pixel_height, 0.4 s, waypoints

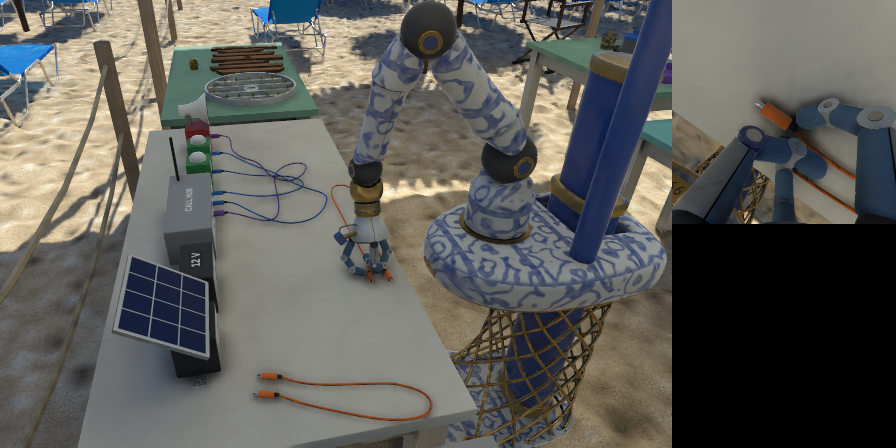R 86 731 906, 7 95 -30, -23 30 93, 31, tips 0 28 102, 18 11 132, -18 11 133. Base. Camera 735, 0 54 84, 100 -1 0

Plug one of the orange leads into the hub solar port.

R370275004500500500487t500500500i491494502m509495502
